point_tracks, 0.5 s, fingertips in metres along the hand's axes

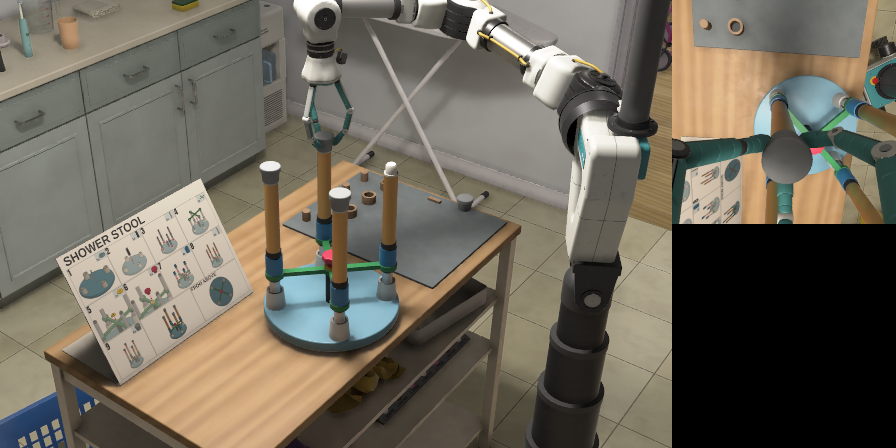R -28 -187 2153, 2 87 49, 45 43 -78, 30, tips 0 -19 197, 20 11 198, -19 12 198. Base. Camera 1383, 0 -84 -54
0: (321.0, 89.5, 2.094)
1: (317.8, 135.7, 2.173)
2: (327.5, 143.9, 2.134)
3 thumb: (0.000, -0.019, 0.197)
4 index: (0.020, 0.011, 0.198)
5 middle: (-0.019, 0.012, 0.198)
base: (0.000, 0.000, 0.000)

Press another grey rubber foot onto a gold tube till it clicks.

0: (321.1, 88.5, 2.093)
1: (319.4, 136.1, 2.165)
2: (326.0, 141.6, 2.139)
3 thumb: (0.000, 0.001, 0.190)
4 index: (-0.007, -0.004, 0.187)
5 middle: (0.007, -0.003, 0.187)
